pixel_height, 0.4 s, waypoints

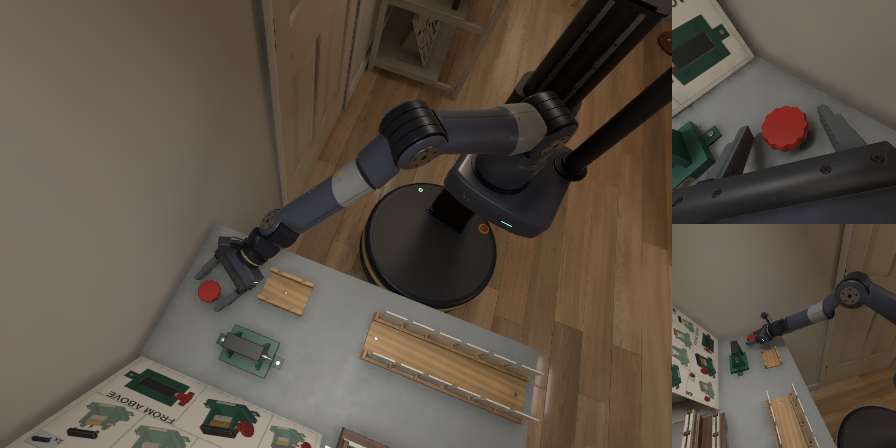R -216 834 198, -70 51 -50, -59 -1 81, 78. Camera 859, 8 91 41, 100 -9 0

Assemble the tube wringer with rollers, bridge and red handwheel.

R210290023500500500461
